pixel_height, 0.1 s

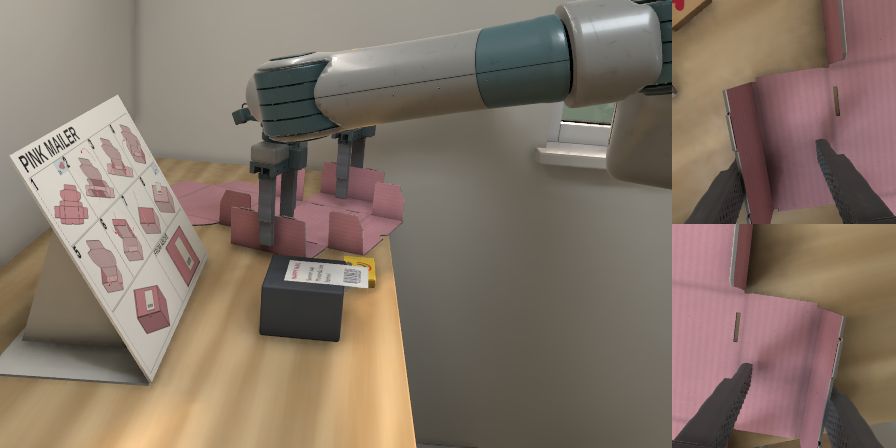R 61 444 1584, 0 100 -2, 38 2 92, 65. L -71 442 1266, 1 100 1, 39 -1 92, 65. Base. Camera 475, 2 31 95, 100 -8 0

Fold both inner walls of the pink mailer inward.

R344196015498500502499 L275240014504500499499 B502500500
